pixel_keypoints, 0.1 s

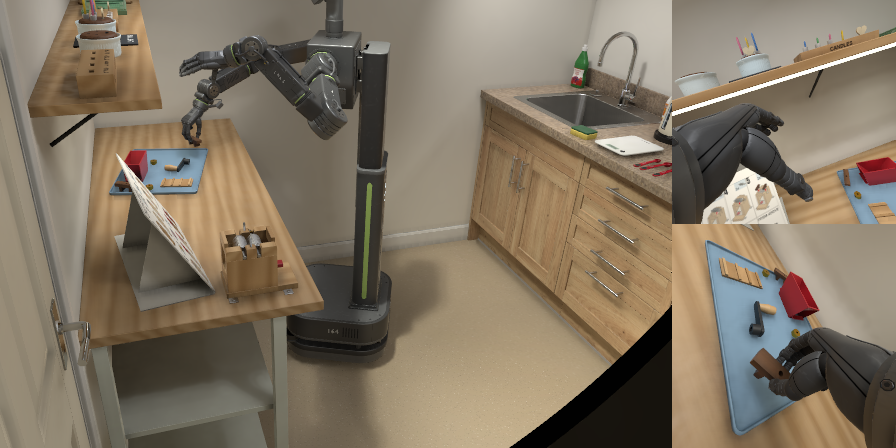R -562 -340 2422, -2 88 47, -69 33 -65, 18, tips 13 24 105, 20 55 105, 5 54 106, -8 34 50, -18 33 45. L -409 -442 1822, -54 53 65, 83 23 51, 81, tips 13 10 103, 18 -89 104, 3 -90 105, -11 -90 102, -24 -88 86. Base. Camera 924, 2 -88 -47

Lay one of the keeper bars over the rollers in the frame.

R364306488369350487365352491t502520493i499492498m500489496r500501499l500501499 L379234500378286500346268500
